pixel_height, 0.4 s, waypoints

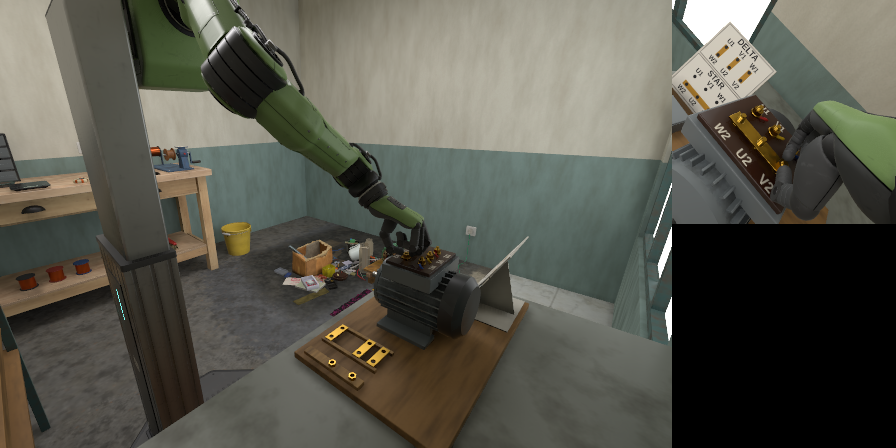R 147 281 599, 7 99 -11, 91 -11 -40, 1, tips 18 35 105, 18 59 108, 6 44 69, -10 41 61. Base. Camera 469, 0 32 95, 100 1 0

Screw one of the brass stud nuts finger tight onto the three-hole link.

R406257188520578479499t501507497i502489495m500500499r500500500 B500500500
